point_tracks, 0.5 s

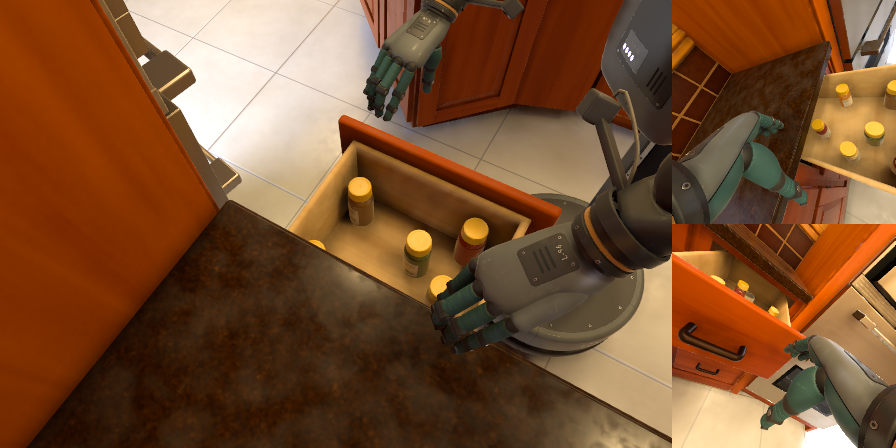R 120 -211 835, -9 65 75, -69 50 -52, 96, tips 15 -12 123, 21 106 124, 4 106 125, -13 107 122, -28 104 102. L 165 76 510, 9 47 88, 97 -24 3, 96, tips 15 12 123, 21 -106 124, 4 -106 125, -13 -107 122, -28 -104 102. Camera 779, -8 -47 -88
0: (422.4, 31.2, 0.745)
1: (426.5, 86.1, 0.865)
2: (384.5, 111.5, 0.804)
3: (0.015, -0.012, 0.123)
4: (0.021, 0.106, 0.124)
5: (0.004, 0.106, 0.125)
6: (-0.013, 0.107, 0.122)
7: (-0.028, 0.104, 0.102)
10: (523.9, 247.5, 0.405)
11: (548.6, 283.5, 0.512)
12: (440.6, 310.5, 0.508)
13: (0.015, 0.012, 0.123)
14: (0.021, -0.106, 0.124)
15: (0.004, -0.106, 0.125)
16: (-0.013, -0.107, 0.122)
17: (-0.028, -0.104, 0.102)

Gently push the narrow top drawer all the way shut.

0: (430.4, 55.8, 0.764)
1: (426.2, 109.7, 0.884)
2: (398.0, 137.0, 0.807)
10: (523.7, 247.5, 0.405)
11: (548.3, 283.5, 0.512)
12: (440.4, 310.5, 0.508)
